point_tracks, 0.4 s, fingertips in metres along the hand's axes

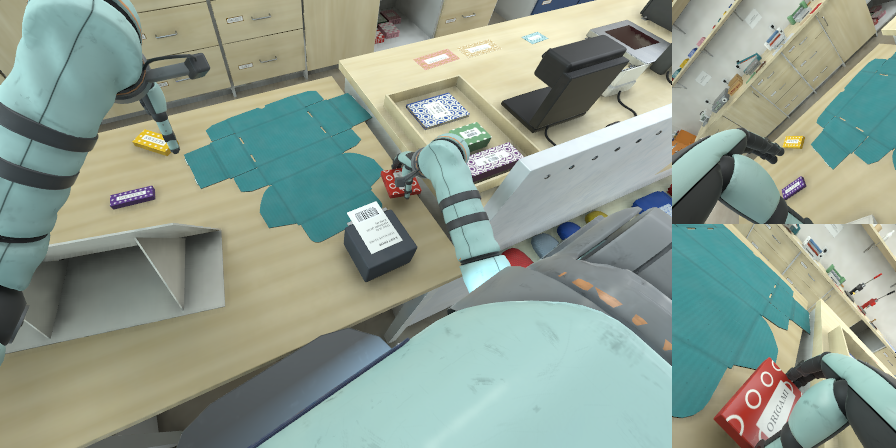R 163 -107 782, -2 53 84, -22 -83 52, 76, tips 13 -5 105, 18 83 105, 3 84 105. L -255 -145 463, -2 53 85, 52 73 -44, 81, tips 13 10 103, 18 -89 104, 3 -89 105. Base. Head -32 56. Camera 656, 2 -53 -85
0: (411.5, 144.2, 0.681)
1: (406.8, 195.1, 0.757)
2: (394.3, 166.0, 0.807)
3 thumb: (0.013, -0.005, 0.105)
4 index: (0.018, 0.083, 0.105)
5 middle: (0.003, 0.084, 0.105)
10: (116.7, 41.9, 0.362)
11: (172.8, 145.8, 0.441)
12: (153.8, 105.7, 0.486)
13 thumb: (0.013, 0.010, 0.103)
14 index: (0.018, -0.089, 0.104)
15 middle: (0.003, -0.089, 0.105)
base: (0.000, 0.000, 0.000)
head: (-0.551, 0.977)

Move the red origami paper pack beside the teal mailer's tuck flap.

0: (408.9, 157.6, 0.710)
1: (403.6, 202.7, 0.791)
2: (393.7, 178.5, 0.833)
3 thumb: (0.013, 0.016, 0.107)
4 index: (0.017, 0.069, 0.107)
5 middle: (0.003, 0.077, 0.105)
10: (116.4, 42.0, 0.361)
11: (172.7, 145.9, 0.441)
12: (153.7, 105.7, 0.485)
head: (-0.553, 0.975)
